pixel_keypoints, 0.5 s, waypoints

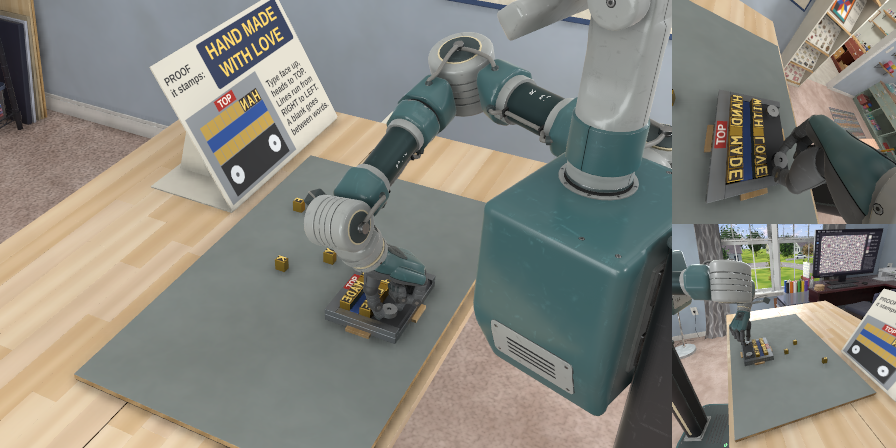R 82 126 1265, -4 82 57, 88 -25 41, 10, tips 13 29 124, 16 64 125, 6 44 70, -10 40 62, -21 40 56. Camera 885, 0 -82 -58

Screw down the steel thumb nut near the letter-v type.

R556524501549631494555611506t500498500i500503500m500500502r500500501l500500501
